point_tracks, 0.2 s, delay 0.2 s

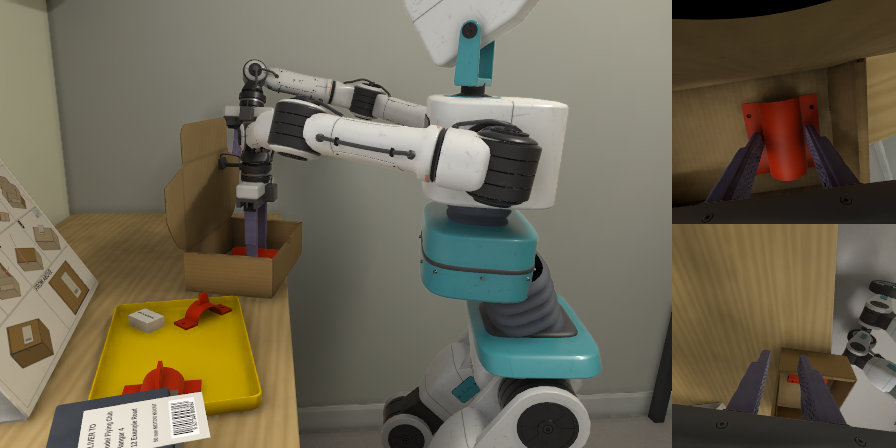R -230 -130 1301, -8 99 -11, 99 6 -13, 38. L -179 64 1157, -3 96 28, 14 -27 95, 57. Base. Camera 1201, 3 -96 -27
0: (248.8, 125.4, 1.314)
1: (233.3, 170.9, 1.305)
2: (255.3, 172.0, 1.297)
10: (255.0, 199.5, 1.124)
11: (260.5, 246.0, 1.194)
12: (250.5, 257.1, 1.120)
base: (0.000, 0.000, 0.000)

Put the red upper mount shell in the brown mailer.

10: (255.0, 193.8, 1.120)
11: (260.8, 240.4, 1.193)
12: (250.1, 252.0, 1.114)
